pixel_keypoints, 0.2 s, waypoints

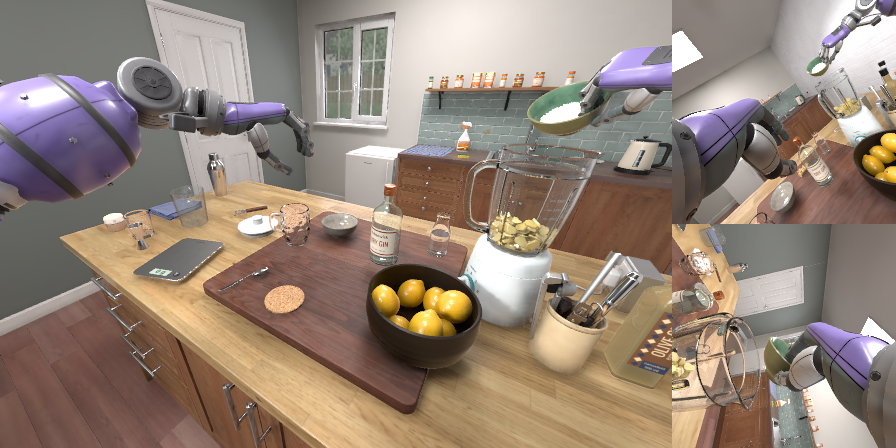R 444 -184 445, 30 26 92, -68 -62 39, 0, tips 17 39 124, 20 54 126, 4 52 125, -12 55 122. L -72 -119 473, 47 61 64, -69 71 -16, 34, tips 15 -22 124, 21 -71 125, 4 -71 125, -12 -72 122. Head 2 26. Camera 478, 0 -90 -44

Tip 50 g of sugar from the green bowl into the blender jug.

R829268502781345499767338499t503535482i500477489m500491495r501496498 L415312499448417498471385500t500500500i500500500m500500500r500500500 E499500
